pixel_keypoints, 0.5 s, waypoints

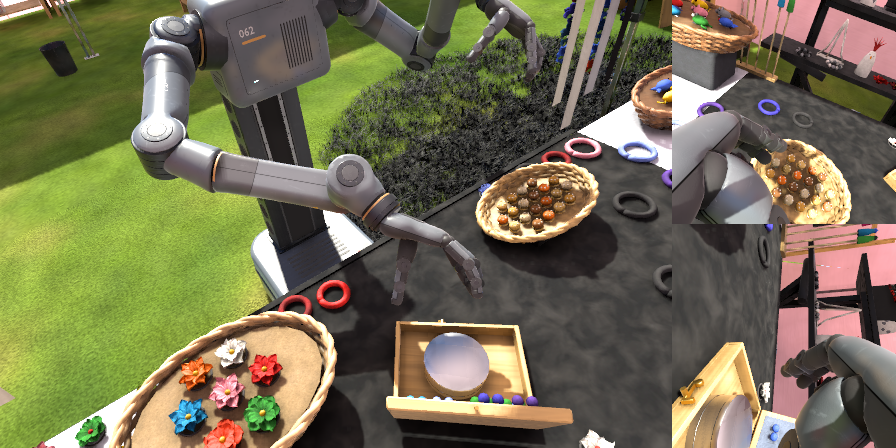R 154 107 652, 15 99 -5, 96 -16 -23, 96, tips 17 -13 122, 29 105 124, 6 107 125, -18 107 121. L 331 -322 837, -32 95 3, -92 -32 24, 96, tips 17 13 122, 29 -106 124, 6 -107 125, -18 -107 121. Camera 662, -14 -72 -68

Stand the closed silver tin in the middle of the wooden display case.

R576470510555591503629572499t500500500i500501500m500500500r500500500 L683173500635249500693269500
